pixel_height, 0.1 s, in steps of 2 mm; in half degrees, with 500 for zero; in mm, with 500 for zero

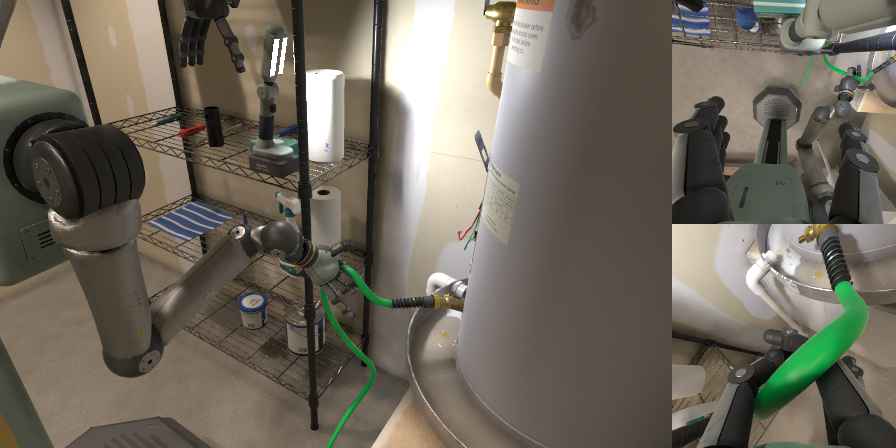R 38 617 841, 67 68 30, 11 30 -95, 0, tips 0 3 143, 23 -12 139, 0 12 149, -23 78 145. L -262 142 990, -1 100 0, 83 0 -55, 126, tips 0 76 145, 23 -74 147, 0 -74 147, -23 -74 147. Camera 1355, 0 48 88, 100 0 0

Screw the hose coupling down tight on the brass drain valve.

R351277374495501495500t500523482i500491495m500467483r500500500 L212060607500500500500
